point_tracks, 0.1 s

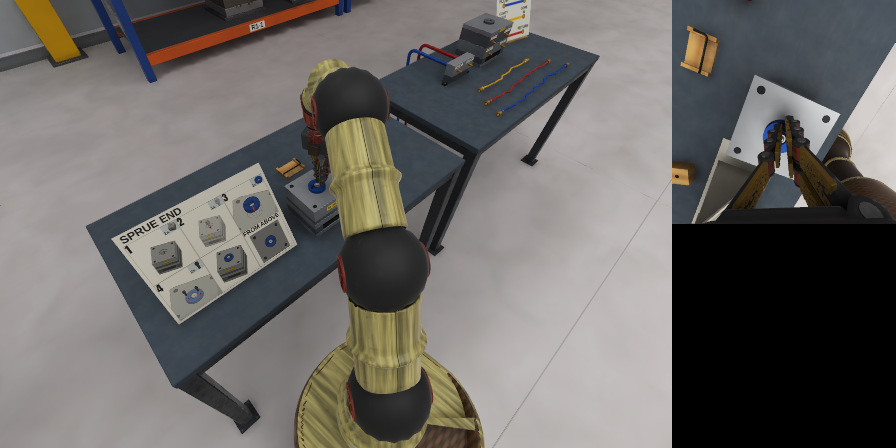R -49 -152 1061, 0 61 79, 93 28 -22, 5. Camera 909, 0 -62 -79
0: (318.4, 147.3, 0.967)
1: (316.5, 175.6, 1.064)
2: (323.5, 177.5, 1.059)

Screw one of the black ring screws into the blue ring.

0: (318.5, 147.6, 0.966)
1: (318.0, 175.1, 1.066)
2: (322.0, 178.3, 1.057)
